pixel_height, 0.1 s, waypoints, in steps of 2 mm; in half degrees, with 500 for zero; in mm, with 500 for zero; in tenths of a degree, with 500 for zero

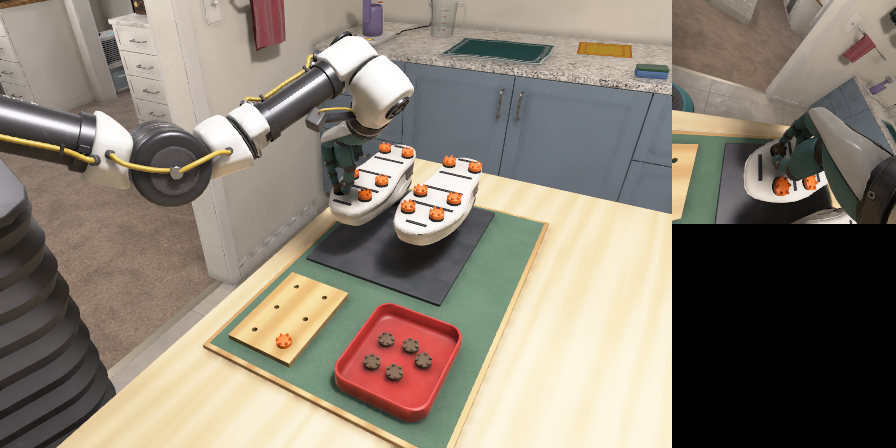R -8 429 768, 0 100 0, -51 0 86, 9, tips 15 30 124, 16 64 126, 7 45 63, -10 43 56, -22 42 51. Base. Camera 1445, -2 56 83, 100 4 0

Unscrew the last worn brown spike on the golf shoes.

R339183507500485500491t502513496i502485495m500500500r500500500l501499501 B500500500
